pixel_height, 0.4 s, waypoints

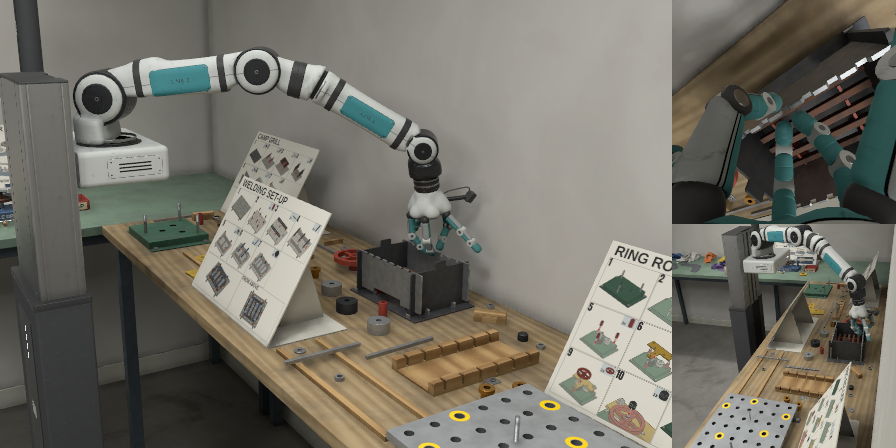R 237 539 1717, 15 98 9, -82 18 -55, 17, tips 0 -17 146, 113 -37 129, 10 13 146, -10 13 147, -111 -36 131. Base. Camera 654, 0 27 96, 100 -1 0

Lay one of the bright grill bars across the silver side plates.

R419231154499501502501i499500500m500499500r500500500l498499498 B500500500
